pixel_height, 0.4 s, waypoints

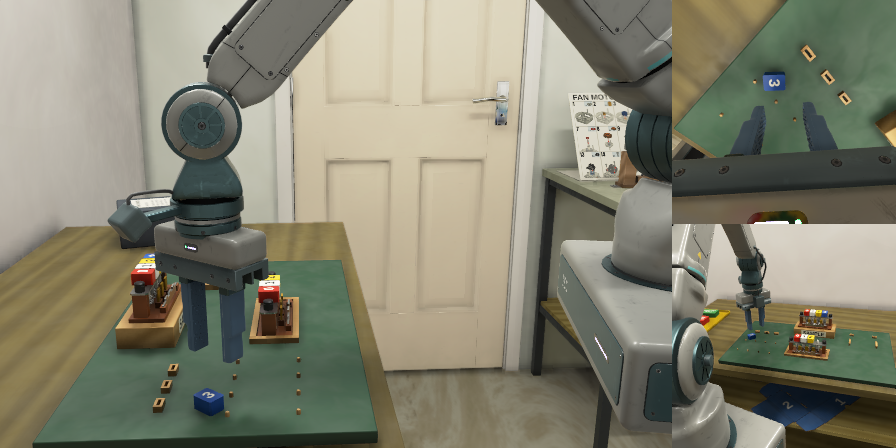R -124 279 607, 0 100 0, -82 0 57, 38. Base. Camera 354, 0 25 97, 100 0 0

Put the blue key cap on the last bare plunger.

R206366060500506500500 B500500500
